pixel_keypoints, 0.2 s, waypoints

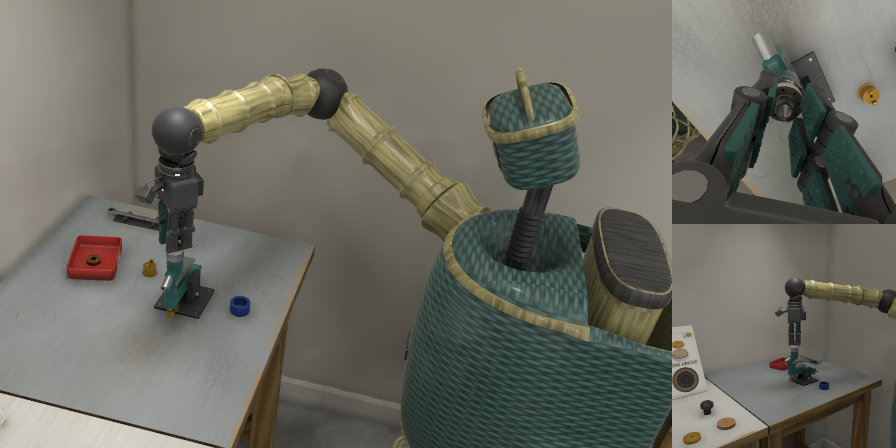R -312 26 1433, -13 83 54, -55 -51 66, 21. Camera 1033, 13 -83 -54

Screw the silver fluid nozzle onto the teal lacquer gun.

R341440500345527501335511499
